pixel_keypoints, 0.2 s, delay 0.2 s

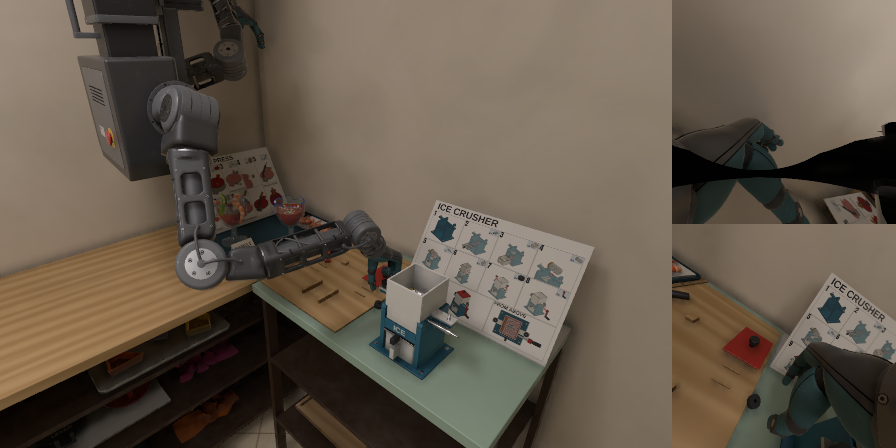R 124 155 1055, -1 90 43, 75 -28 60, 30, tips 15 15 124, 15 76 125, 6 44 74, -10 40 66. L -339 -696 1516, 0 91 42, -77 27 -58, 96, tips 15 12 123, 21 -106 124, 4 -106 125, -13 -107 122. Base. Camera 1551, 0 -91 -42

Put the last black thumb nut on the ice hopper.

R548542534539599540548592531t501513498i501487498m500500499r500500499 L410181500 B500500500
